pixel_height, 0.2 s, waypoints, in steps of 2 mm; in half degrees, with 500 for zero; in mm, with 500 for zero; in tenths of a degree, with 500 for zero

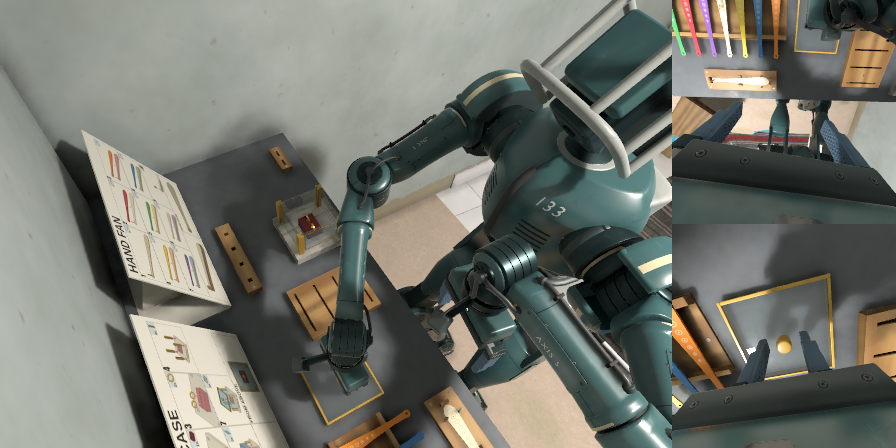R 48 962 310, 0 100 0, -48 0 88, 43. L 231 698 302, 0 100 0, -32 0 95, 110. Base. Camera 1768, 3 81 59, 100 -4 0

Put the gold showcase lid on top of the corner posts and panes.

R340376404500500500468
